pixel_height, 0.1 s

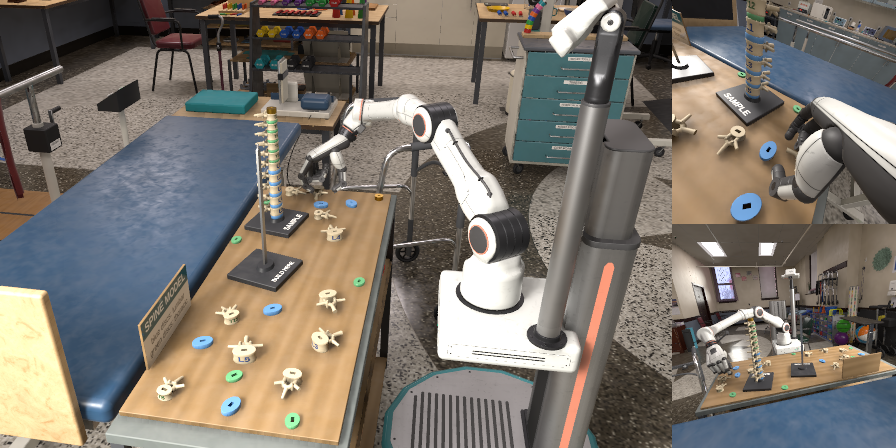R -41 852 1797, 0 94 -35, -100 -1 -4, 34, tips 22 28 161, 22 105 162, 9 62 105, -14 57 94, -30 55 85. Base. Camera 903, 0 48 88, 100 0 0

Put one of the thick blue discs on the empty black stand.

R322192049500500500499t500500501i500499500m500500500r500500500l500500500 B500500500
